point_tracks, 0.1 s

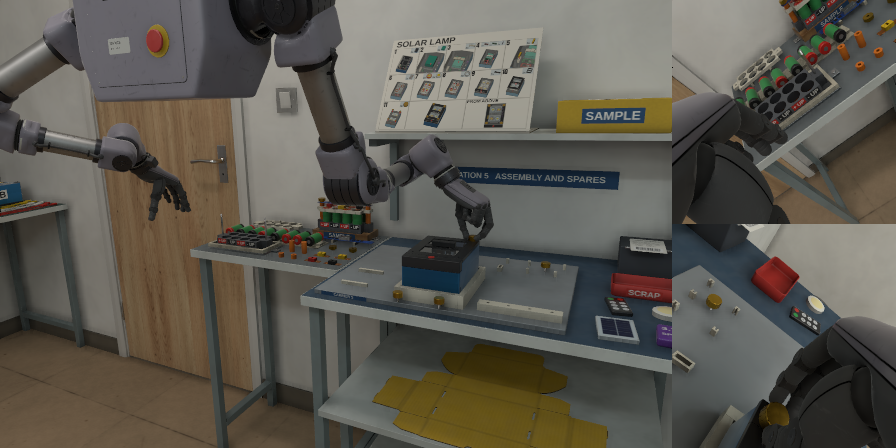R 330 25 1228, 3 97 24, 90 8 -43, 13, tips 14 34 124, 22 64 125, 5 60 124, -12 43 56, -28 39 51. L -448 -33 1362, 3 97 23, -48 22 -85, 96, tips 15 12 123, 26 -105 124, 5 -106 125, -16 -106 122, -40 -102 103. Base. Camera 451, -3 -97 -23
0: (473.2, 184.3, 1.199)
1: (464.3, 232.6, 1.235)
2: (478.3, 233.9, 1.221)
3: (0.014, 0.034, 0.124)
4: (0.022, 0.064, 0.125)
5: (0.005, 0.060, 0.124)
6: (-0.012, 0.043, 0.056)
7: (-0.028, 0.039, 0.051)
10: (163.3, 166.3, 1.333)
11: (151.2, 215.3, 1.312)
12: (184.0, 206.7, 1.411)
13: (0.015, 0.012, 0.123)
14: (0.026, -0.105, 0.124)
15: (0.005, -0.106, 0.125)
16: (-0.016, -0.106, 0.122)
17: (-0.040, -0.102, 0.103)
base: (0.000, 0.000, 0.000)

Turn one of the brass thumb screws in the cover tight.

0: (474.0, 183.8, 1.200)
1: (469.0, 231.9, 1.237)
2: (475.5, 233.5, 1.221)
3: (0.018, 0.051, 0.119)
4: (0.021, 0.055, 0.123)
5: (0.005, 0.054, 0.122)
7: (-0.027, 0.039, 0.051)
10: (163.7, 166.3, 1.334)
11: (151.6, 215.3, 1.312)
12: (184.4, 206.7, 1.411)
